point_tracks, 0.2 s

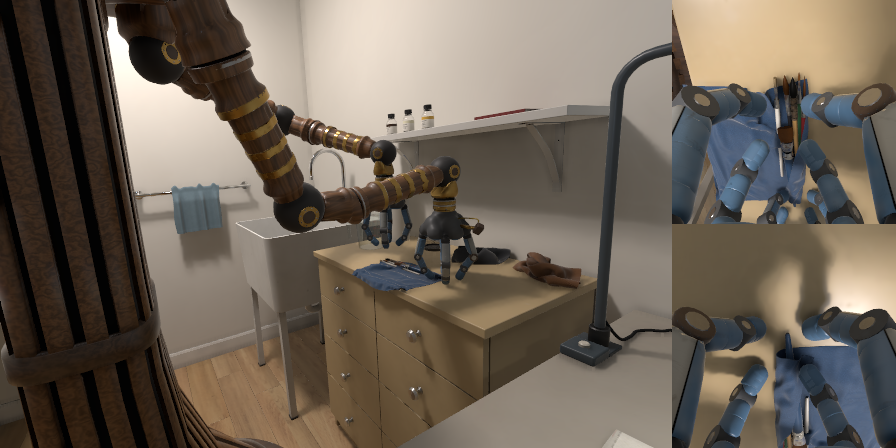R 304 138 945, 7 98 18, -96 2 27, 53, tips 0 -36 179, 36 0 179, 0 36 179, -37 0 179. L 169 54 1113, 7 98 17, 26 -19 95, 51, tips 0 36 179, 36 0 179, 0 -35 179, -36 0 179. Base. Camera 494, -7 -98 -18
0: (443.6, 230.6, 0.923)
1: (457.8, 272.9, 0.935)
2: (430.4, 272.2, 0.955)
3: (0.000, -0.036, 0.179)
4: (0.036, 0.000, 0.179)
5: (0.000, 0.036, 0.179)
6: (-0.037, 0.000, 0.179)
10: (384.7, 203.3, 1.092)
11: (387.5, 237.1, 1.147)
12: (384.9, 242.1, 1.079)
13: (0.000, 0.036, 0.179)
14: (0.036, 0.000, 0.179)
15: (0.000, -0.035, 0.179)
16: (-0.036, 0.000, 0.179)
base: (0.000, 0.000, 0.000)

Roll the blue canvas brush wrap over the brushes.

0: (442.4, 230.9, 0.924)
1: (455.0, 273.0, 0.938)
2: (430.8, 272.5, 0.955)
3: (0.000, -0.031, 0.179)
4: (0.031, 0.000, 0.179)
5: (0.000, 0.032, 0.179)
6: (-0.032, 0.000, 0.179)
10: (384.7, 203.4, 1.092)
11: (387.5, 237.1, 1.147)
12: (384.9, 242.2, 1.079)
15: (0.000, -0.036, 0.179)
